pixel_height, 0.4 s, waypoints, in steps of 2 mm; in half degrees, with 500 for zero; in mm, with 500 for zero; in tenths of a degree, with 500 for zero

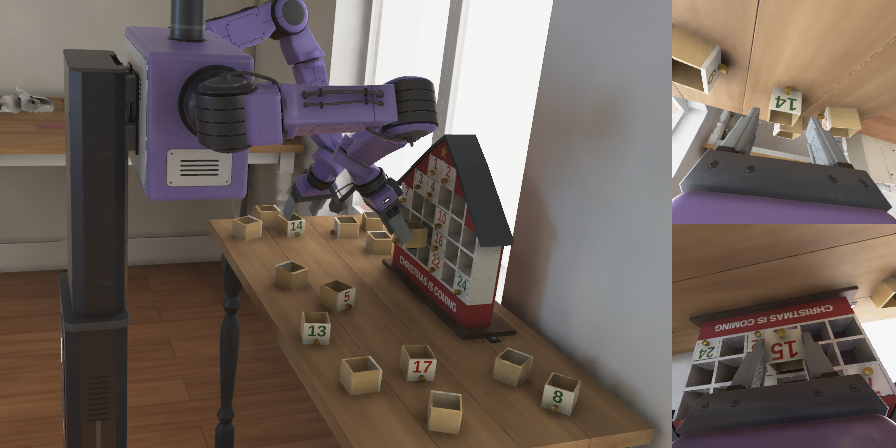R 187 578 1642, 54 82 20, -35 0 94, 49. L -30 652 1946, -31 82 48, -83 1 -55, 66. Base. Camera 1505, 3 33 94, 100 -9 0

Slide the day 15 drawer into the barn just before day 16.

R404230465500499500490 L300210427 B500500500
